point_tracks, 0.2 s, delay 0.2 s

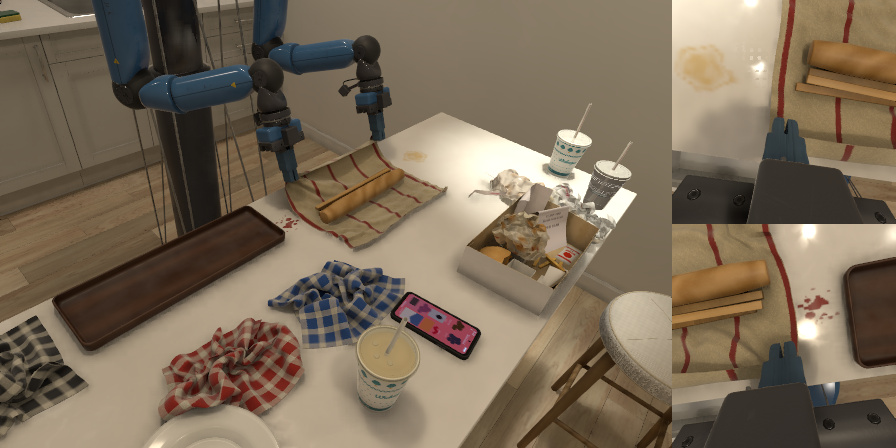R -106 -112 1012, 19 90 40, -68 42 -61, 3. L 119 -247 1212, 19 90 39, -68 41 -61, 2. Base. Camera 1560, 9 -77 -63
0: (277.0, 123.9, 0.964)
1: (293.2, 173.1, 1.019)
2: (285.9, 176.5, 1.005)
10: (371.1, 90.6, 1.164)
11: (375.2, 135.7, 1.205)
12: (380.1, 133.4, 1.218)
base: (0.000, 0.000, 0.000)

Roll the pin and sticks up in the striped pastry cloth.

0: (285.1, 121.3, 0.939)
1: (299.8, 171.7, 0.997)
2: (292.1, 175.3, 0.983)
10: (380.6, 87.7, 1.140)
11: (382.8, 133.8, 1.183)
12: (388.1, 131.4, 1.198)
